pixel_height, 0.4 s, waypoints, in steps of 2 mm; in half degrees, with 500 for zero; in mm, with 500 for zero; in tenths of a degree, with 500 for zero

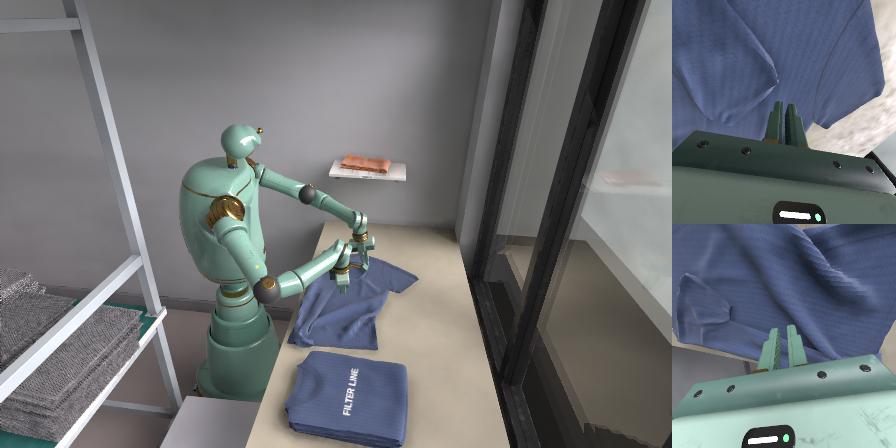R 32 942 1246, 6 96 27, 9 26 -96, 11. L 140 998 1504, 20 97 -13, 97 -22 -12, 6. Base. Camera 1877, 0 47 88, 100 -1 0

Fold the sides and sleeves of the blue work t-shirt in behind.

R342288467 L363260441501492505504 B500500500
